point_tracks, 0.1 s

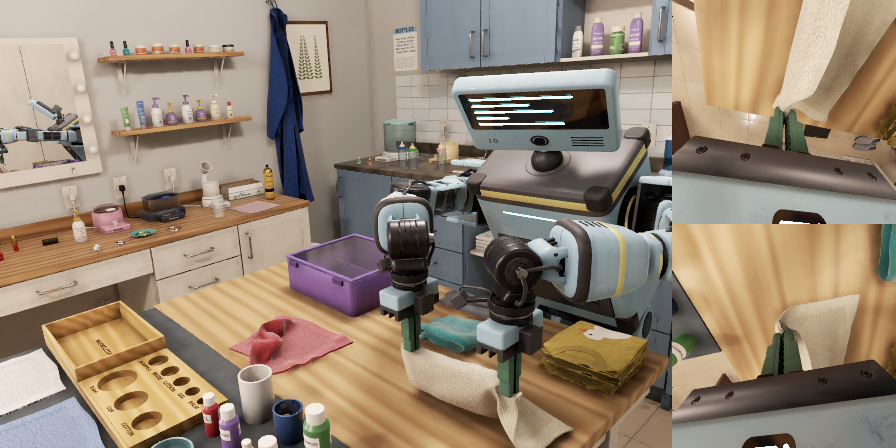R 143 226 998, 8 96 28, 77 -24 60, 3. L 276 259 841, 7 96 26, 77 -22 60, 5. Base. Camera 619, -7 -96 -27
0: (408.3, 283.9, 0.965)
1: (406.4, 344.7, 0.991)
2: (414.7, 340.2, 1.005)
10: (509.7, 316.5, 0.809)
11: (512.6, 382.2, 0.848)
12: (503.5, 388.6, 0.833)
base: (0.000, 0.000, 0.000)

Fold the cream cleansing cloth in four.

0: (409.9, 284.8, 0.968)
1: (408.7, 345.0, 0.996)
2: (417.1, 340.4, 1.009)
10: (510.6, 318.3, 0.811)
11: (514.3, 383.2, 0.851)
12: (505.5, 389.6, 0.837)
